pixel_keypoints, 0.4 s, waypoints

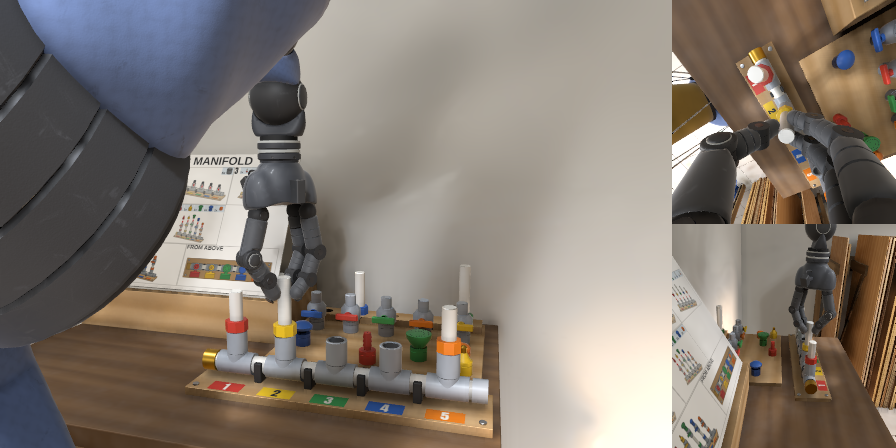R -78 88 746, 1 99 14, 75 -10 65, 8, tips 0 -16 177, 15 13 178, -15 15 179. Camera 1168, -1 -99 -14

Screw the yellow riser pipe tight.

R444466503439589514452589491t500537478i500473486m500469484
